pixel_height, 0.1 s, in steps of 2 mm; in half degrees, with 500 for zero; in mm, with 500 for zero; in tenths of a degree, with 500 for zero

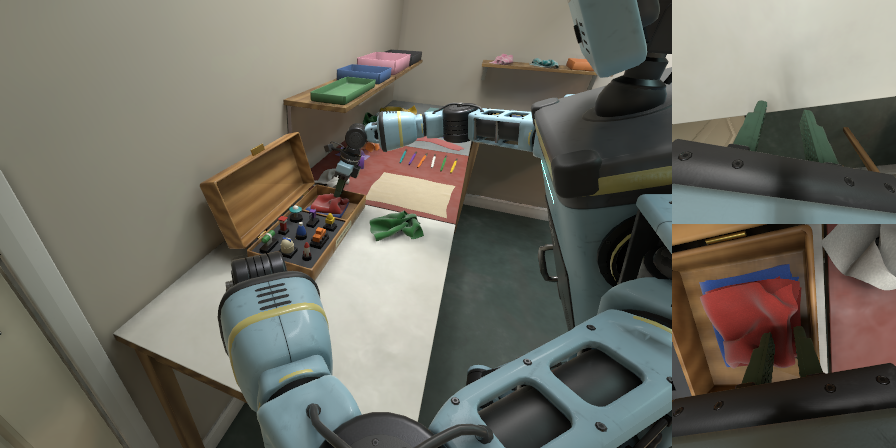R 23 538 1028, -25 97 -2, 28 9 96, 24. L -97 527 340, 0 100 -1, 73 0 -69, 40. Base. Camera 1374, 1 55 84, 100 -3 0

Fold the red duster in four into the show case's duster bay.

R338184434503505495500 L271368424500500500500 B500500500
